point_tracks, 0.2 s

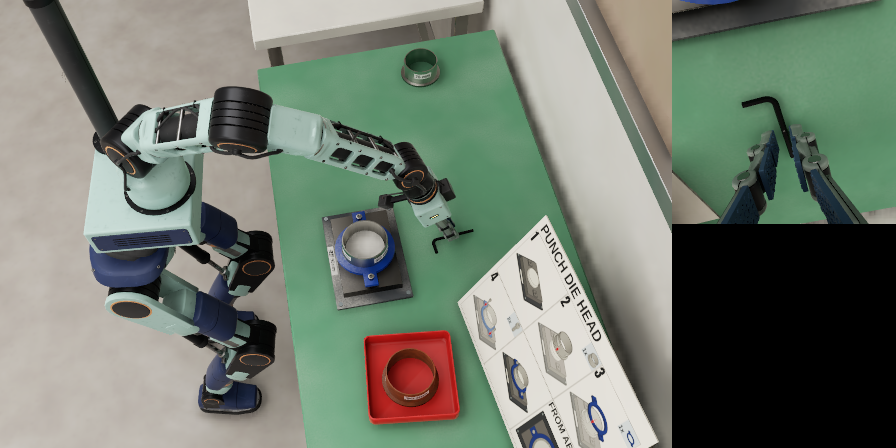R 240 9 1636, 41 41 82, -23 -82 53, 16. Base. Camera 1446, -8 -53 -85
0: (430.8, 203.0, 1.538)
1: (450.7, 234.4, 1.626)
2: (445.4, 220.4, 1.646)
base: (0.000, 0.000, 0.000)

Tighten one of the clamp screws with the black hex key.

0: (431.3, 191.2, 1.502)
1: (451.7, 223.9, 1.591)
2: (446.2, 209.8, 1.610)
